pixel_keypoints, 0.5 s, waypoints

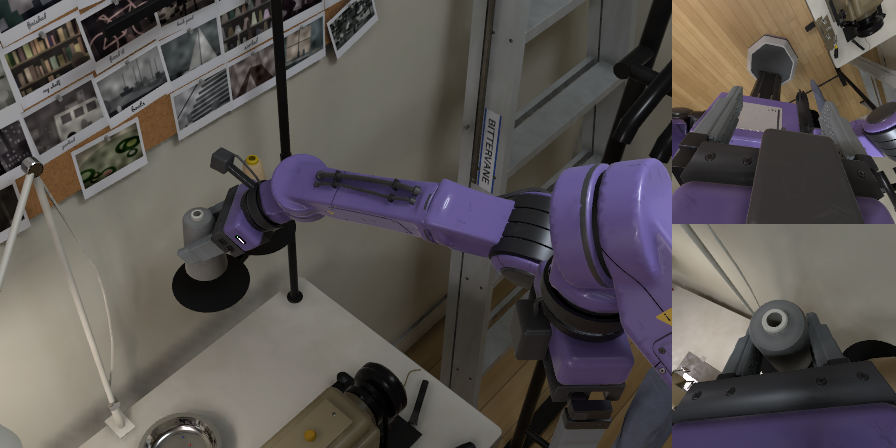R -204 22 1163, -78 33 53, 16 -71 68, 52. L 178 143 658, 0 69 73, -2 -73 69, 94. Camera 1248, 0 -69 -73

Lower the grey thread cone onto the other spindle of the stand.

R422506522358569524370521518 L746626499
